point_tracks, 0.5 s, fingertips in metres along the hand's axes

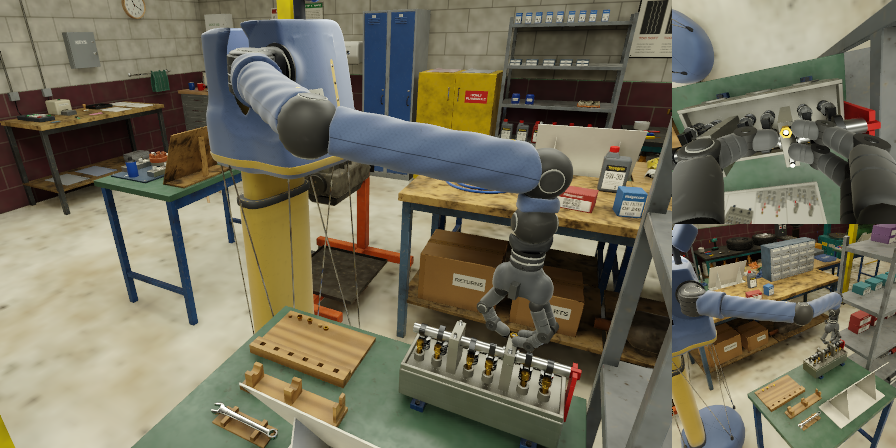R 366 237 898, 1 91 42, 74 27 -62, 12, tips 0 -18 159, 15 17 160, -15 16 159. Camera 763, -2 -91 -41
0: (520.1, 288.1, 0.848)
1: (503.0, 333.4, 0.908)
2: (518.3, 340.2, 0.888)
3 thumb: (0.000, -0.018, 0.159)
4 index: (0.015, 0.017, 0.160)
5 middle: (-0.015, 0.016, 0.159)

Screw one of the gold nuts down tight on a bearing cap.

0: (524.5, 287.9, 0.845)
1: (507.7, 338.1, 0.891)
2: (521.6, 335.7, 0.898)
5 middle: (-0.015, 0.016, 0.160)
